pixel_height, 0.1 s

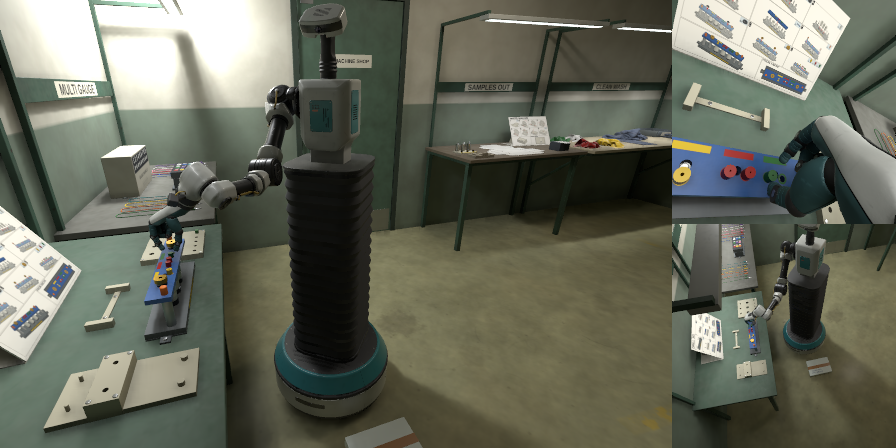R -471 415 858, -3 100 0, -100 -3 8, 14, tips 15 26 124, 15 67 125, 6 43 72, -10 40 63, -22 40 57. Base. Camera 555, 0 38 93, 100 0 0

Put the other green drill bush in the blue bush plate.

R168234164500500500499t500500500i500500500m500501502r500501502l500500501 B500500500
